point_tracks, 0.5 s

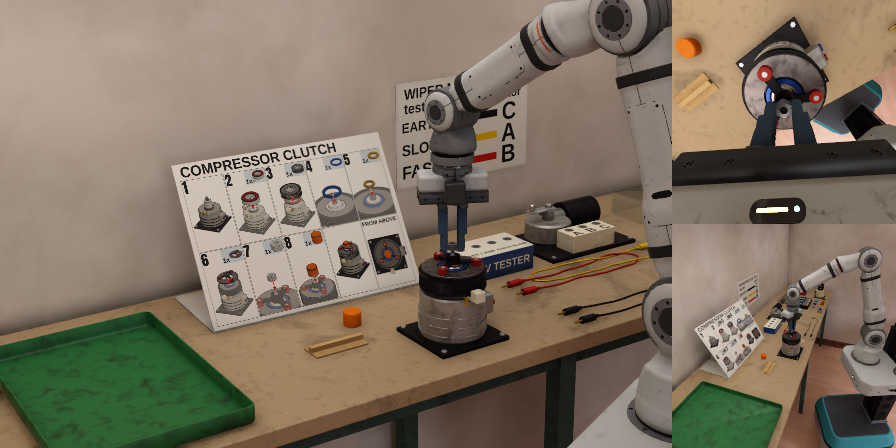R 190 30 1822, 3 95 31, 100 -4 1, 16. Base. Camera 781, -3 -95 -32
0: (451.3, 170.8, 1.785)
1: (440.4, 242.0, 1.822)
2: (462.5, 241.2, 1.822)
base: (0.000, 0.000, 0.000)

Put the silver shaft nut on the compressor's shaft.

0: (451.3, 173.3, 1.786)
1: (445.2, 244.2, 1.823)
2: (457.6, 243.8, 1.824)
